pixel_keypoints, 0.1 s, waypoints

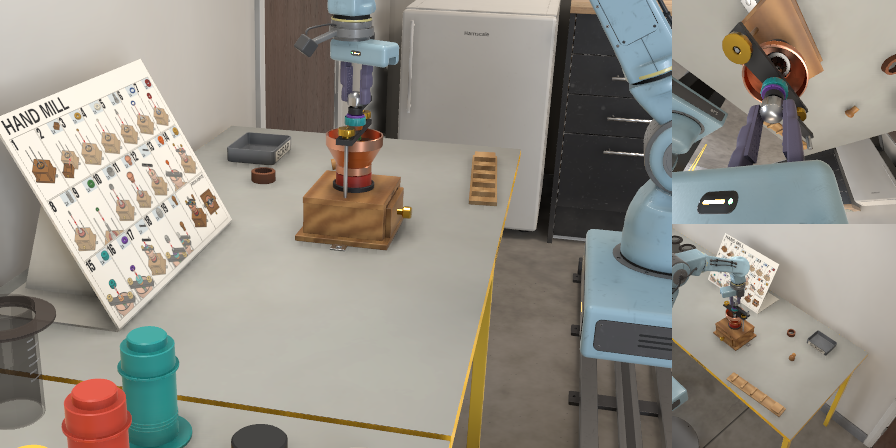R 22 -207 1500, -2 94 35, -80 -22 55, 23. Base. Camera 1312, 2 -94 -35

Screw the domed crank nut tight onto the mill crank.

R519190503520305505514301500 B500499500
